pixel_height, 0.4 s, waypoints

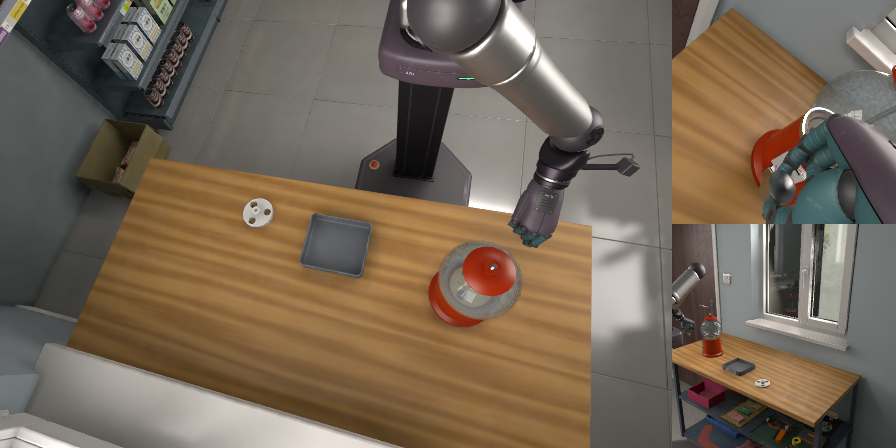R 306 762 246, 0 100 0, -32 0 -95, 12, tips 15 28 124, 15 66 125, 6 45 62, -10 43 56, -22 41 51. Base. Camera 939, -13 93 35, 99 14 0

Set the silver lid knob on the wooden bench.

R515242068500512500488t501511498i501490497m500499501r500500500l500500500 B500500500
